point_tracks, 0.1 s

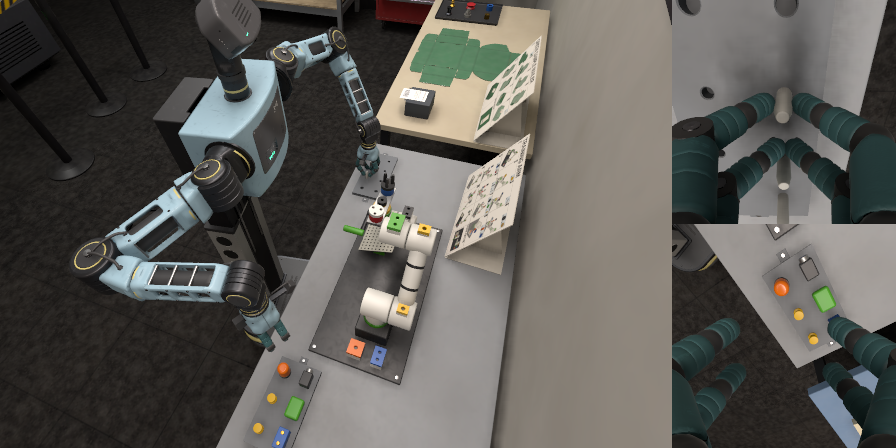R -154 240 860, 6 60 80, 61 61 -50, 58, tips 18 -37 131, 19 37 131, -19 37 131, -19 -37 131. L 133 -222 1556, 6 60 80, -93 -26 26, 10, tips 19 13 132, 19 -14 132, -19 -6 132, -19 8 131. Base. Camera 1896, -6 -60 -80
0: (255.4, 306.2, 0.764)
1: (258.9, 315.9, 0.880)
2: (276.8, 341.6, 0.840)
3: (0.018, -0.037, 0.131)
4: (0.019, 0.037, 0.131)
5: (-0.019, 0.037, 0.131)
6: (-0.019, -0.037, 0.131)
10: (367.5, 147.1, 1.461)
11: (363.8, 168.4, 1.560)
12: (370.7, 170.0, 1.552)
13: (0.019, 0.013, 0.132)
14: (0.019, -0.014, 0.132)
15: (-0.019, -0.006, 0.132)
16: (-0.019, 0.008, 0.131)
base: (0.000, 0.000, 0.000)

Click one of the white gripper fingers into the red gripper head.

0: (255.4, 306.2, 0.764)
1: (258.9, 315.9, 0.880)
2: (276.8, 341.5, 0.840)
3: (0.018, -0.038, 0.131)
5: (-0.019, 0.038, 0.131)
6: (-0.019, -0.038, 0.131)
10: (367.4, 147.1, 1.461)
11: (364.9, 168.7, 1.559)
12: (369.6, 169.8, 1.554)
13: (0.019, 0.008, 0.130)
14: (0.019, -0.006, 0.129)
15: (-0.019, 0.001, 0.129)
16: (-0.019, 0.002, 0.128)
